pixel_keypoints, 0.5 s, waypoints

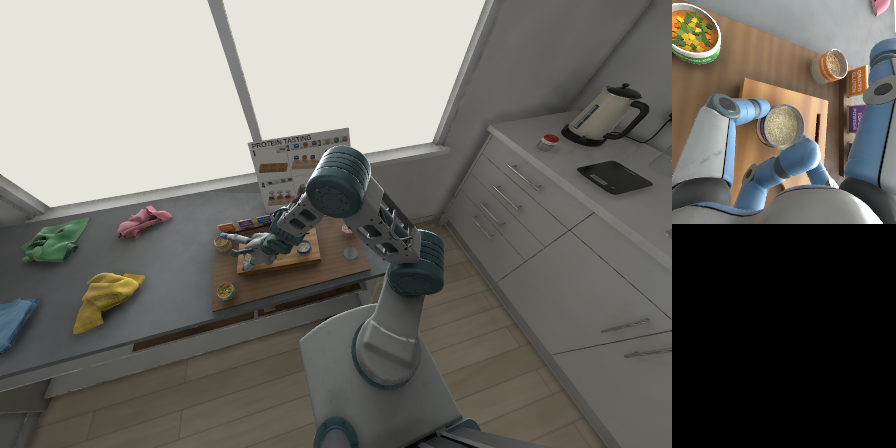R -301 112 807, -60 28 74, 33 -76 56, 47, tips 0 -36 160, 116 0 144, 0 30 159, 23 0 98. Base. Camera 767, 0 -61 -79

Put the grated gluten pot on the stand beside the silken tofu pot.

R428534501410560496422531506t500496496i500500500m500511499r500500500 B500500500
